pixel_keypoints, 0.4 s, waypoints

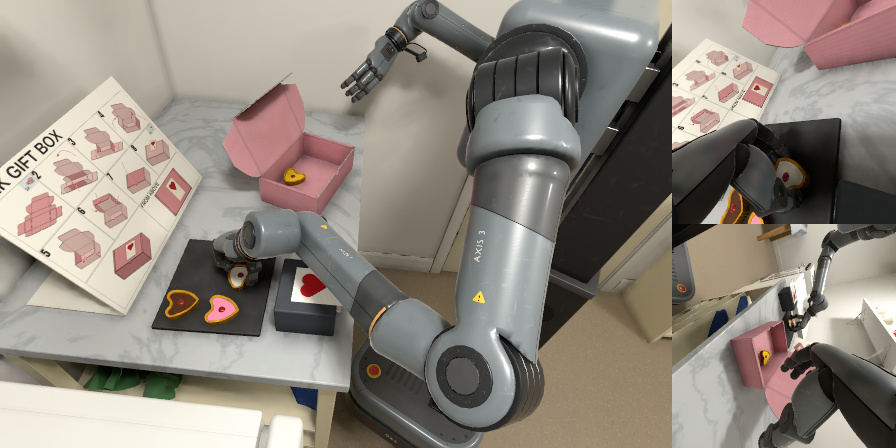R 57 -376 1014, -70 37 61, -23 69 -69, 83, tips 16 -3 124, 28 97 125, 6 97 125, -17 97 121. L -195 97 756, -16 75 64, 69 55 -47, 41, tips 17 -16 124, 26 -72 125, 6 -76 125, -13 -40 62. Base. Camera 646, 6 -70 -71

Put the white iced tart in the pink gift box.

R554252500523283497516306503t500500500i500500500m500500500r500499500 L406468475412549482400528475t501495499i500502499m500502499r500499499 B500500500
